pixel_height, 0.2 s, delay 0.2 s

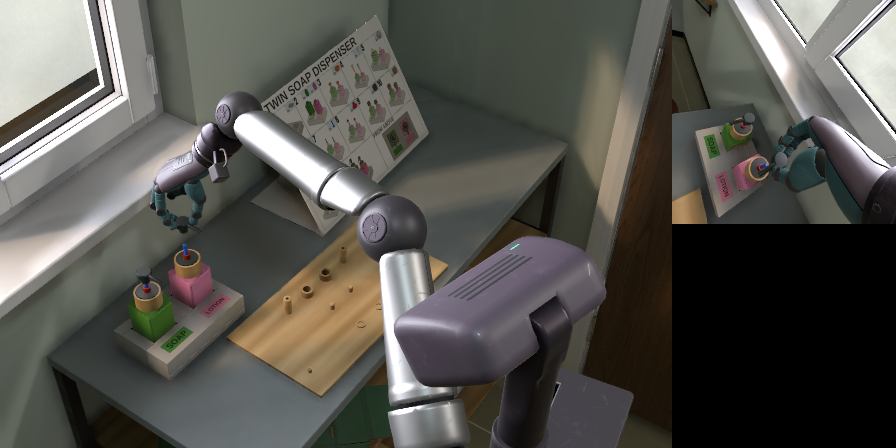R -277 1121 1261, 0 100 -1, -100 0 -1, 19, tips 14 29 124, 24 62 126, 6 64 125, -10 43 56, -22 42 51. Base. Camera 1354, -1 67 74, 100 1 0

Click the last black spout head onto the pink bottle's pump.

R180222221501498500485t503517495i498490497m500494498r500500500l501499500
